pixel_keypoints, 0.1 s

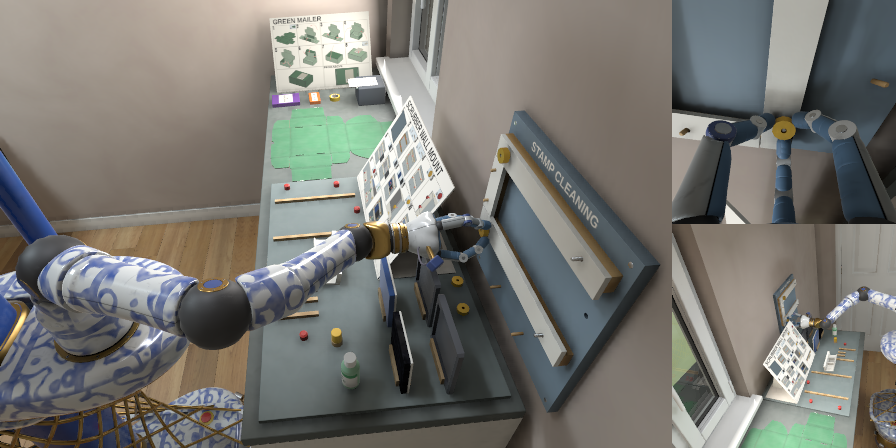R 284 13 828, 100 -9 3, 2 46 89, 25, tips 0 -20 146, 18 9 146, -18 10 146. Base. Camera 801, -4 -74 -67

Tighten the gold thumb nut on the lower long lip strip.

R582516501644491508640522495t500499499i503501499m497502500 B500500500
